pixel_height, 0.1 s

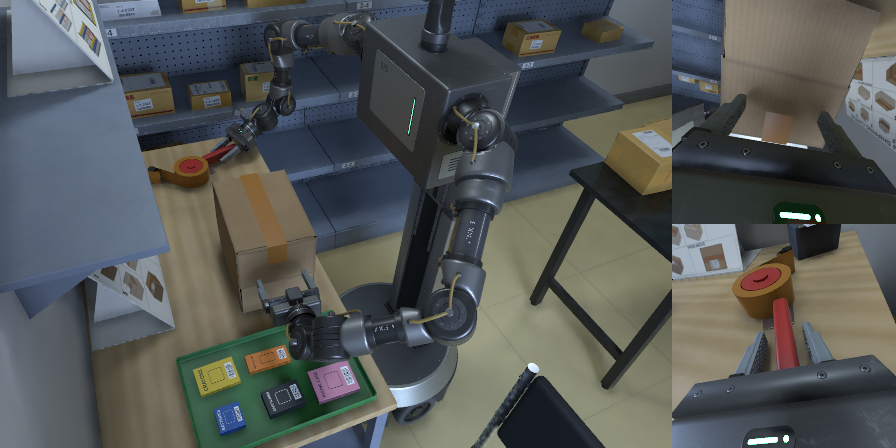R -322 1095 1473, -69 38 -61, -66 0 75, 50. L -63 978 835, -35 14 93, -94 0 -35, 100. Base. Camera 1123, 4 68 73, 100 -6 0

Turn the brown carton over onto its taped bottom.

R219152036501500499500 L282279145 B500500500
